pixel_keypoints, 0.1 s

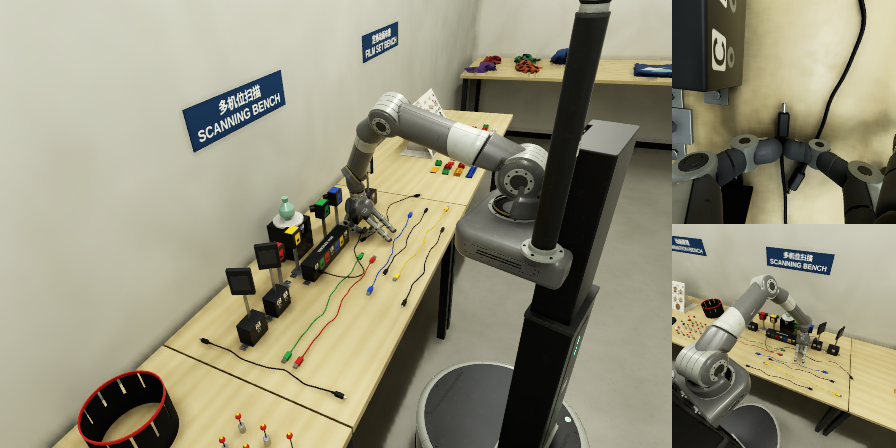R 109 34 1730, 15 80 58, 91 12 -40, 0, tips 0 -14 158, 30 121 160, 0 8 160, -30 121 160. Base. Camera 956, -8 -85 -52

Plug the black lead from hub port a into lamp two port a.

R522466487524503488529503488t500503499i500499500m500495497r500499500 B500500500
